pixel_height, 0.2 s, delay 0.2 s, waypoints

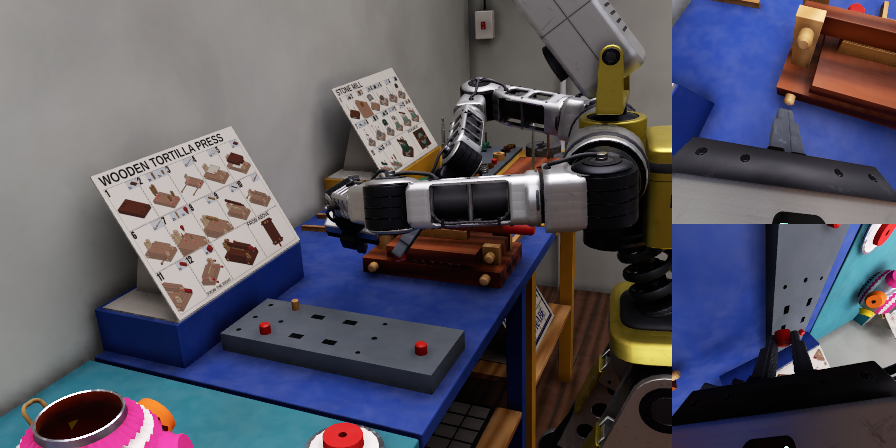R 77 493 1240, -63 72 -28, -11 -45 -89, 19. L 7 548 1425, 13 75 65, 93 15 -35, 0. Base. Camera 643, -3 33 95, 100 9 0

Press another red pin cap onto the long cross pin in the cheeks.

R401224164468526484481 L366270027504515505501 B500500500
